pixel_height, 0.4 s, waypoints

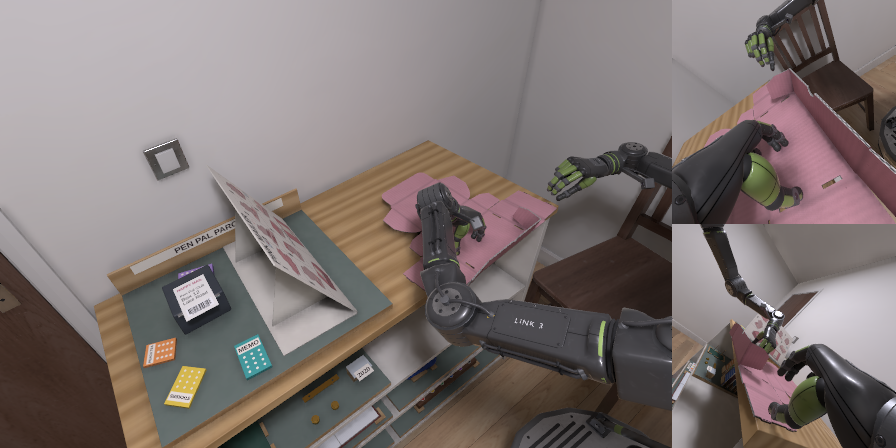R 531 731 885, -74 66 -11, -62 -74 -26, 39, tips 15 19 125, 23 74 125, 6 74 125, -10 40 66, -21 39 60. L 257 768 756, 5 100 -4, -79 1 -61, 62, tips 15 -8 124, 23 -85 125, 6 -86 125, -10 -40 66, -22 -40 59. Base. Camera 785, -8 66 75, 99 12 0

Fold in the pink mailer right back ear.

R526185058511502486501t500500500i500500500m500500500l500500500 L466245010498500501503t501500500i500500500m500493502r500501500l500500500 B500500500
